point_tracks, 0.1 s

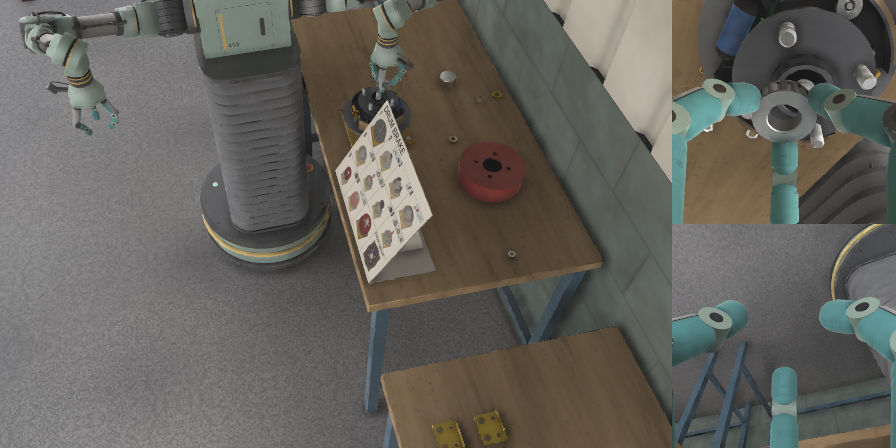R -644 -272 1775, 0 61 79, 59 -64 49, 50, tips 0 -33 147, 29 16 147, -29 17 147. L 150 -433 2005, 1 60 80, -30 76 -57, 34, tips 0 25 146, 22 -12 146, -22 -13 146. Base. Camera 1518, 0 -61 -80
0: (84.1, 88.7, 1.680)
1: (87.5, 130.1, 1.758)
2: (107.3, 115.5, 1.792)
3: (0.000, -0.033, 0.147)
4: (0.029, 0.016, 0.147)
5: (-0.029, 0.017, 0.147)
10: (386.0, 49.8, 1.910)
11: (381.8, 87.4, 1.990)
12: (386.3, 76.1, 2.021)
13: (0.000, 0.025, 0.146)
14: (0.022, -0.012, 0.146)
15: (-0.022, -0.013, 0.146)
base: (0.000, 0.000, 0.000)

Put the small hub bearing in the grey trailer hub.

0: (84.0, 88.7, 1.680)
1: (87.4, 130.1, 1.758)
2: (107.3, 115.5, 1.793)
4: (0.028, 0.017, 0.147)
5: (-0.028, 0.017, 0.147)
10: (380.2, 52.1, 1.910)
11: (376.5, 88.1, 1.995)
12: (379.9, 79.8, 2.017)
13: (0.000, 0.017, 0.143)
14: (0.013, -0.007, 0.142)
15: (-0.014, -0.008, 0.143)
